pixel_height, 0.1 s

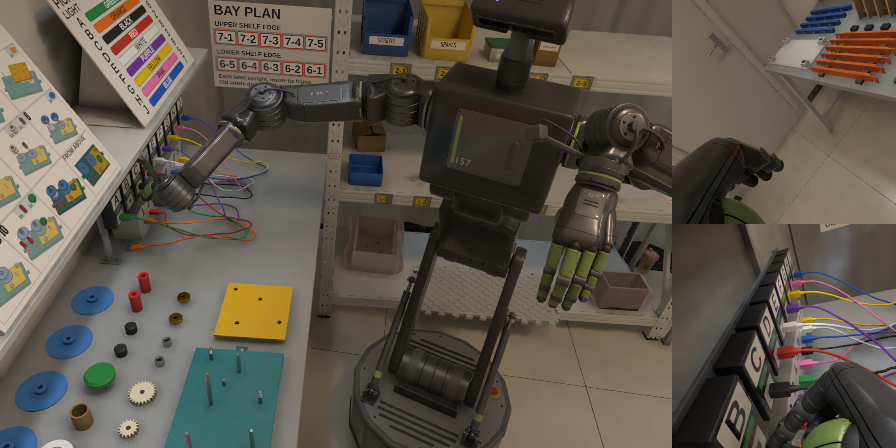R -435 755 1076, -76 63 16, 23 3 97, 0, tips 8 45 122, 17 49 124, 7 43 69, -10 41 61, -21 39 56. L 354 516 597, 0 100 0, 44 0 90, 96, tips 15 12 123, 21 -106 124, 4 -106 125, -13 -107 122, -28 -104 102. Base. Camera 889, 3 60 80, 100 -6 0

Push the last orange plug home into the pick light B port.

R144198133500500500501t507499501i500501500m500501505r500500504l500500504 L552271372500500500500 B500500500
